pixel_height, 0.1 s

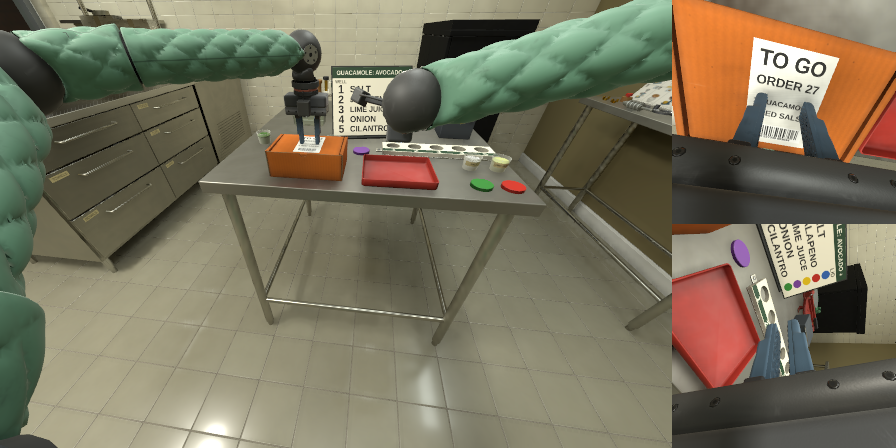R 140 159 591, 12 34 93, 5 -94 34, 10. L -78 252 707, 1 100 3, 99 0 -13, 36. Base. Camera 345, 0 63 78, 100 0 0

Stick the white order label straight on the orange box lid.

R395116187 L308139098500500500500 B500500500
